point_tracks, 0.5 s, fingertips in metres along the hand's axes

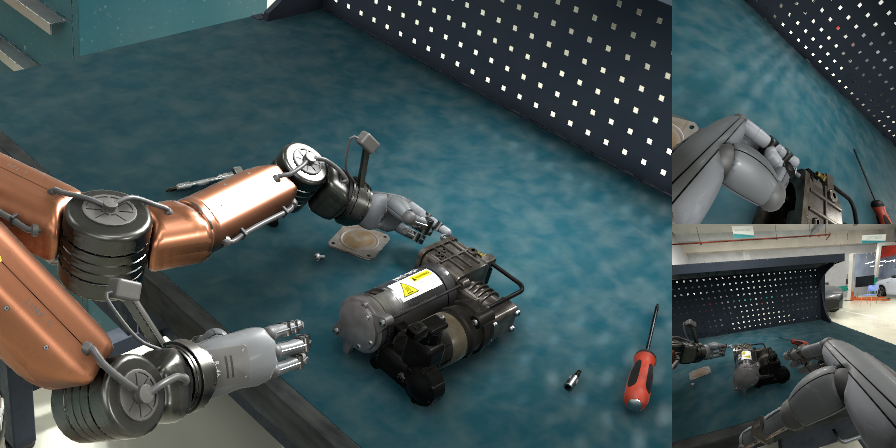R -87 111 1103, -3 -4 100, 99 -11 2, 81, tips 13 -10 103, 18 89 104, 3 90 105, -11 90 102. L 142 10 1486, 86 45 -23, -27 4 -96, 0, tips 18 -37 67, 14 -42 105, 5 -37 63, -9 -34 56. Camera 874, 9 -84 -54
0: (239.7, 354.9, 0.983)
1: (196.0, 342.0, 1.102)
2: (297.6, 330.2, 1.104)
3 thumb: (0.013, -0.010, 0.103)
4 index: (0.018, 0.089, 0.104)
5 middle: (0.003, 0.090, 0.105)
6 ring: (-0.011, 0.090, 0.102)
10: (363.3, 190.9, 1.514)
11: (440.5, 231.2, 1.477)
12: (443.3, 230.6, 1.496)
13 thumb: (0.018, -0.037, 0.067)
14 index: (0.014, -0.042, 0.105)
15 middle: (0.005, -0.037, 0.063)
16 ring: (-0.009, -0.034, 0.056)

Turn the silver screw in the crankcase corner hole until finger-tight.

0: (239.5, 355.0, 0.983)
1: (195.9, 342.1, 1.102)
2: (297.5, 330.3, 1.104)
10: (355.3, 195.0, 1.505)
11: (432.7, 235.8, 1.468)
12: (435.6, 235.1, 1.487)
13 thumb: (0.018, -0.038, 0.067)
14 index: (0.014, -0.044, 0.105)
